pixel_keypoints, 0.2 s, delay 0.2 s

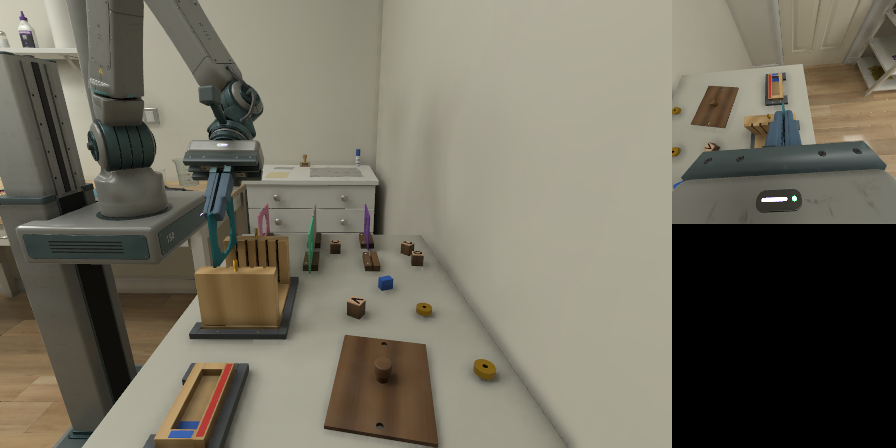R -176 -19 476, 0 86 -51, -100 0 -1, 3. Base. Camera 316, 1 -95 -32

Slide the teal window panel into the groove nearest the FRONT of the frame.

R393398507385489507373489508 B500500500
